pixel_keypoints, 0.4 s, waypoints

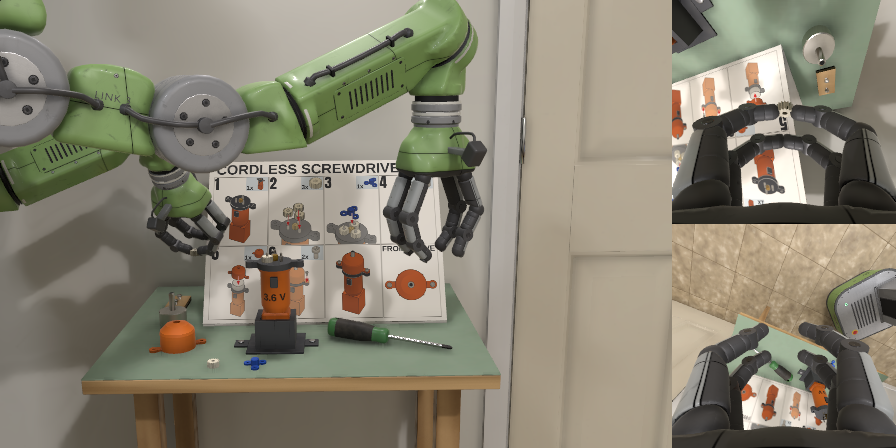R 122 26 847, 1 98 21, -89 10 -44, 33, tips 18 -24 147, 18 24 147, -18 24 147, -18 -24 147. L -230 39 1155, 18 74 65, -94 -6 33, 10, tips 18 13 130, 18 -12 130, -18 -6 130, -18 6 130. Base. Camera 418, -1 -98 -21

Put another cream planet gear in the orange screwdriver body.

R598387500615526501577535498t500500500i500500501m500500501r500500500 L397426445409513447420514451t500498499i500504498m500503498r500497498 B500500500
